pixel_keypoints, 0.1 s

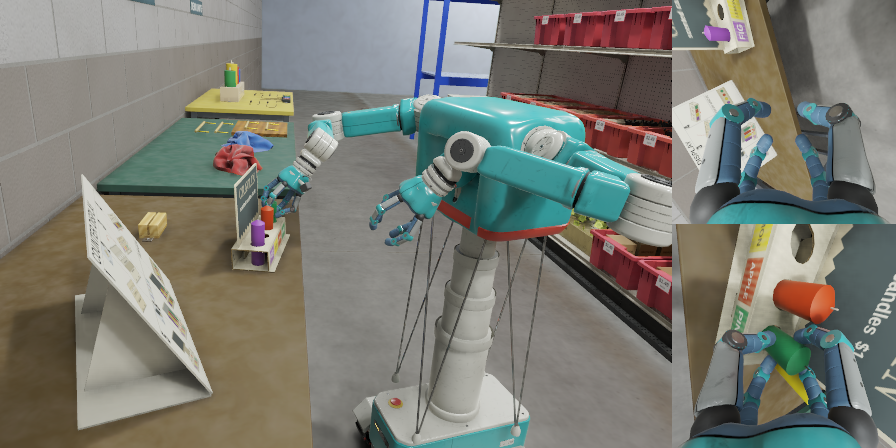R -170 -40 1340, -61 79 8, -75 -61 26, 30, tips 0 -21 122, 23 0 122, 0 23 123, -21 0 122. L 95 9 977, -65 63 43, 70 27 66, 44, tips 0 29 123, 28 0 123, 0 -28 123, -29 0 123. Base. Camera 523, 5 -94 -35

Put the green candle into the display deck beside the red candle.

R463424501443488500428468502t500498500i502500500m500502500r498500500 L592445500557511498538500502t500499499i500500500m500500500r500500499 B500500500
